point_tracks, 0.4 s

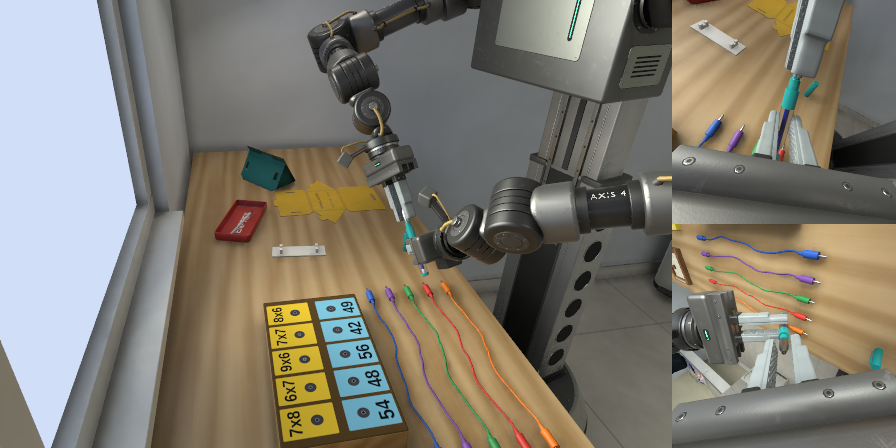R 134 -20 912, 31 95 -5, -45 19 87, 18. L 156 45 904, -29 14 95, 90 -28 32, 13. Base. Camera 1323, 3 -88 -48
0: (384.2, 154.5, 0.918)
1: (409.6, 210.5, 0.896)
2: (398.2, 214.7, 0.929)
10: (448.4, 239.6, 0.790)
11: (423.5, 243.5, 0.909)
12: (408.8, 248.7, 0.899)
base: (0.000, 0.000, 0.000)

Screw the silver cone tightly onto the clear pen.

0: (384.1, 154.7, 0.918)
1: (413.2, 209.6, 0.908)
2: (394.4, 215.9, 0.916)
10: (448.4, 239.5, 0.790)
11: (420.7, 244.5, 0.907)
12: (411.7, 247.6, 0.901)
